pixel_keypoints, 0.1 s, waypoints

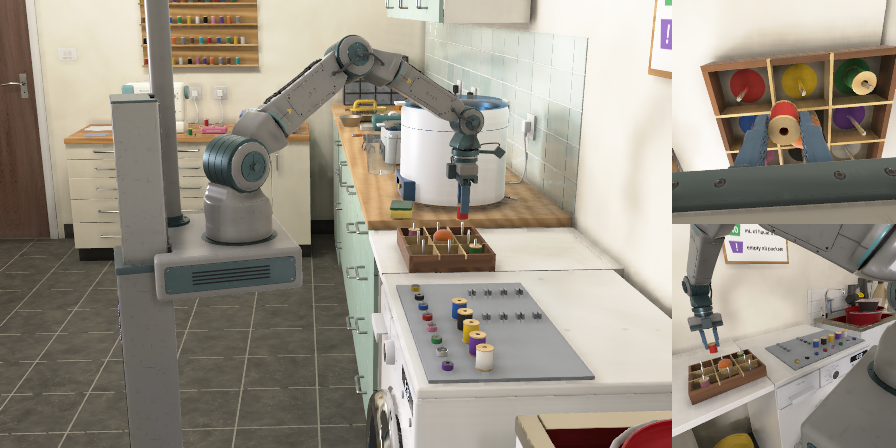R 329 -44 2029, 0 97 26, 4 26 -96, 30. Base. Camera 624, 0 -96 -27

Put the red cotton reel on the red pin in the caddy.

R627405525625470518626473532 B500500501
